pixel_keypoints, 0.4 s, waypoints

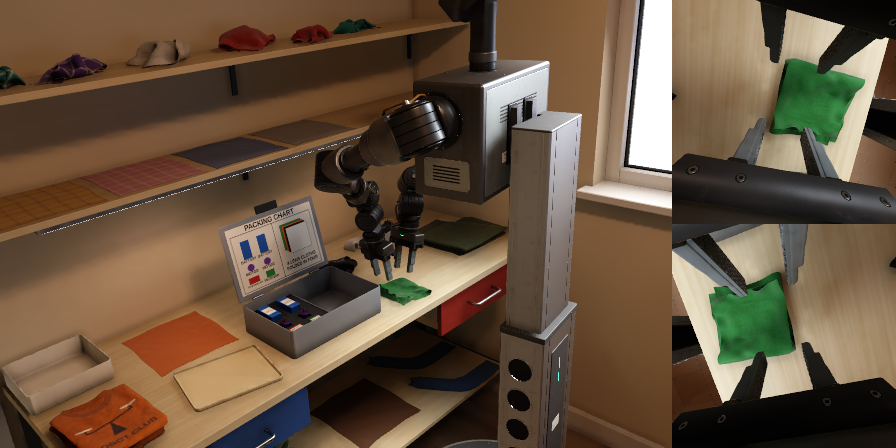R 221 139 2090, -9 97 21, -64 -21 74, 47. L 150 158 2034, 23 87 44, 63 21 -74, 46. Base. Camera 1746, -7 -93 -36

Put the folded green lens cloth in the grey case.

R570527506573583506559575506 L540546510554597510540587509
